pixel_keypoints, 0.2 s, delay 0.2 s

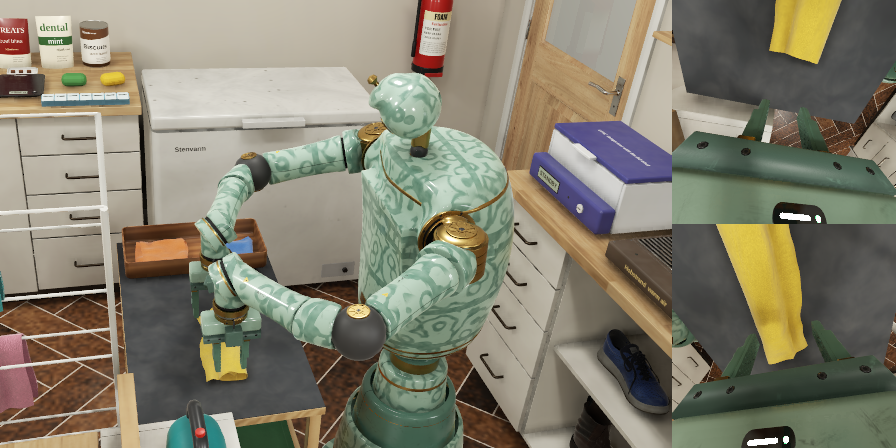R -270 193 1732, -8 86 50, -97 5 -25, 74. L -211 278 1543, -8 86 50, 96 -7 27, 40. Base. Camera 1132, 8 -86 -50

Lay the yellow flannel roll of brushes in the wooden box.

R388567496407631496365636496 L415631497428701498398706497 B500500500
